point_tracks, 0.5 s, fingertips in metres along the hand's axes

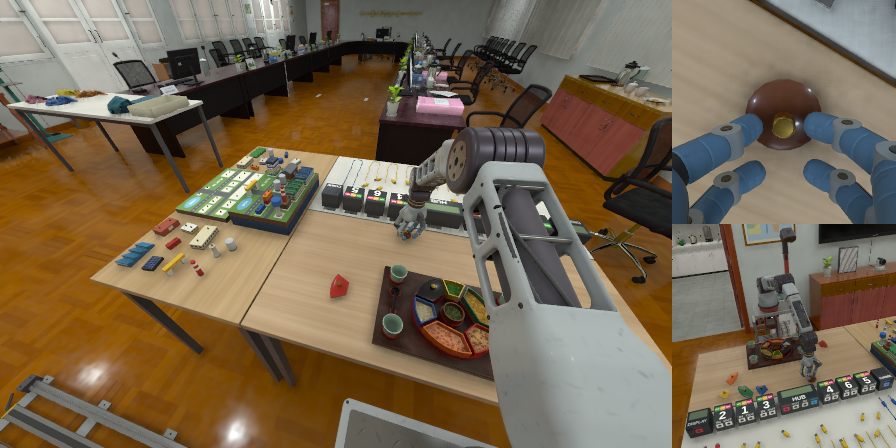R 290 38 910, 1 74 67, 97 -17 18, 27, tips 18 -21 146, 18 21 147, -18 21 146, -18 -22 146. Base. Head 15 42. Camera 674, 0 -74 -67
0: (413.1, 209.3, 0.830)
1: (401.1, 233.4, 0.906)
2: (411.5, 231.3, 0.915)
3 thumb: (0.018, -0.021, 0.146)
4 index: (0.018, 0.021, 0.147)
5 middle: (-0.018, 0.021, 0.146)
6 ring: (-0.018, -0.022, 0.146)
base: (0.000, 0.000, 0.000)
head: (0.264, 0.740)

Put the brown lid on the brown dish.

0: (413.0, 209.3, 0.831)
1: (402.7, 233.0, 0.909)
2: (409.7, 231.6, 0.915)
3 thumb: (0.018, -0.014, 0.146)
4 index: (0.018, 0.012, 0.147)
5 middle: (-0.018, 0.013, 0.146)
6 ring: (-0.018, -0.013, 0.146)
head: (0.265, 0.739)
